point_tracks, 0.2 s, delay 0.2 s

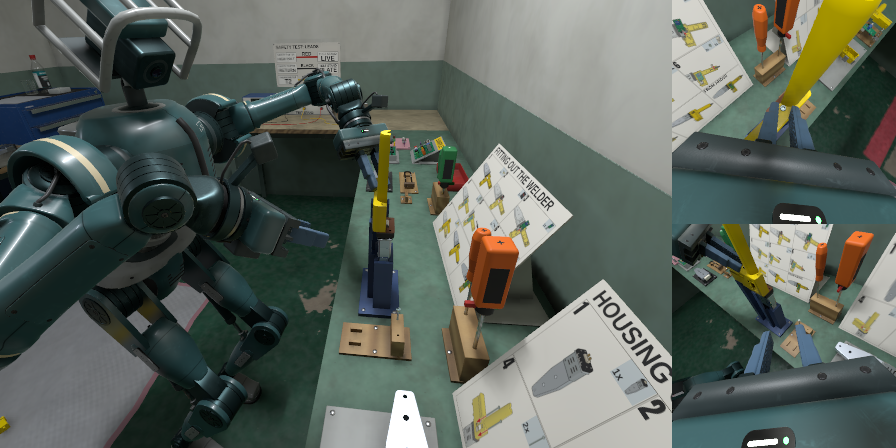R -37 13 477, 64 20 74, 65 36 -67, 33. L 87 -83 683, 33 92 -22, -90 23 -36, 16. Base. Camera 552, -3 -87 -50
0: (235.5, 213.2, 0.388)
1: (298.0, 225.5, 0.494)
2: (320.4, 239.7, 0.459)
10: (357.9, 130.9, 0.709)
11: (370.4, 183.7, 0.677)
12: (385.6, 180.3, 0.690)
base: (0.000, 0.000, 0.000)

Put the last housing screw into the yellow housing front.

0: (282.1, 246.7, 0.455)
1: (332.0, 259.7, 0.554)
2: (348.0, 273.5, 0.522)
10: (343.4, 116.5, 0.717)
11: (357.1, 167.4, 0.682)
12: (374.7, 163.2, 0.699)
